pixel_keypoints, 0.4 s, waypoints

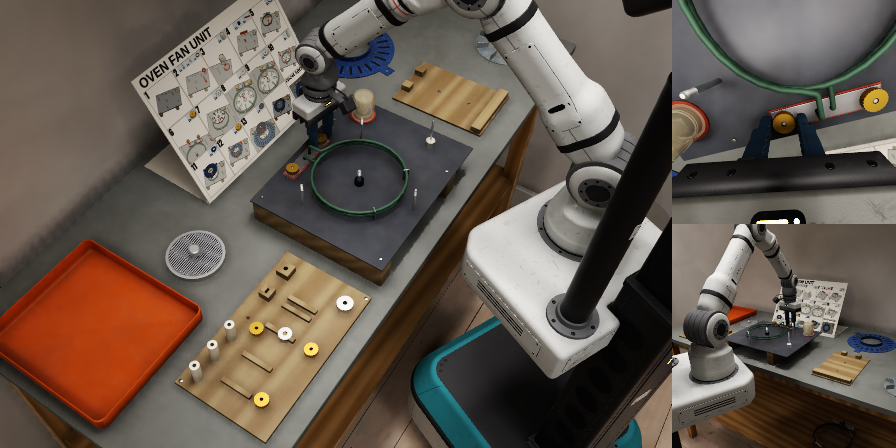R -33 -189 1520, 0 61 79, -70 57 -44, 31. Base. Camera 1170, 0 -61 -79

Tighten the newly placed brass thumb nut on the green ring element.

R482304500488366494479368506 B500500500
